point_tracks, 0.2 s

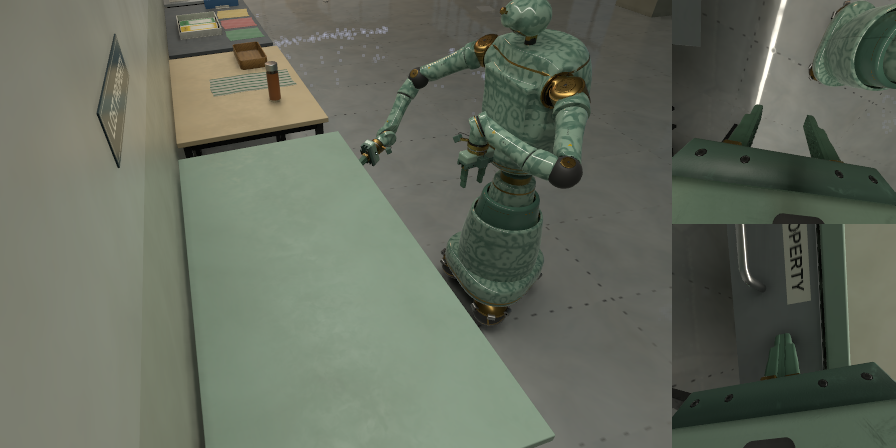R 89 -248 1974, -66 69 -29, -28 -58 -76, 0. L 469 -147 1564, 3 78 62, 91 -28 30, 58. Base. Camera 1791, -3 -78 -63
0: (372.9, 148.5, 2.008)
1: (355.9, 167.8, 1.982)
2: (354.8, 164.7, 1.967)
10: (476.1, 149.8, 1.489)
11: (479.8, 177.6, 1.575)
12: (461.1, 183.2, 1.552)
base: (0.000, 0.000, 0.000)

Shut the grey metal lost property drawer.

0: (371.8, 148.6, 2.009)
1: (354.7, 167.9, 1.982)
2: (353.6, 164.8, 1.967)
10: (475.9, 149.7, 1.489)
11: (479.7, 177.6, 1.576)
12: (461.0, 183.2, 1.552)
